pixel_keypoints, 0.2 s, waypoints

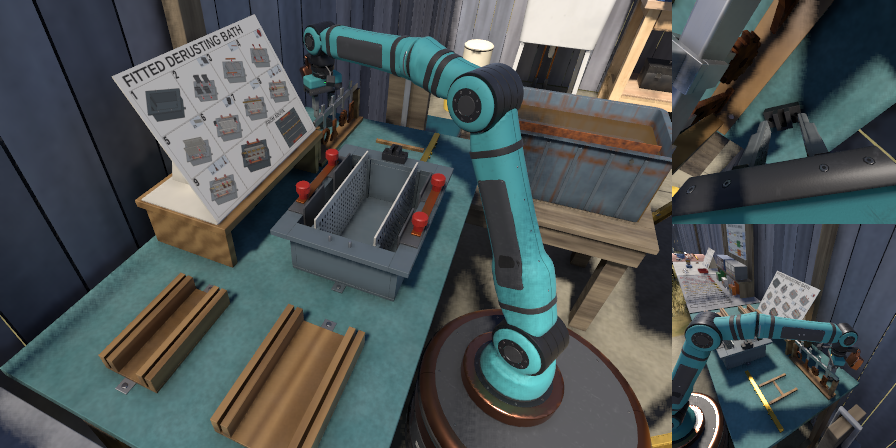R -40 -358 1327, 0 76 65, -86 33 -39, 40. Base. Camera 639, 0 -76 -65

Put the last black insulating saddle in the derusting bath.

R486286510495337509479343509 B500500500
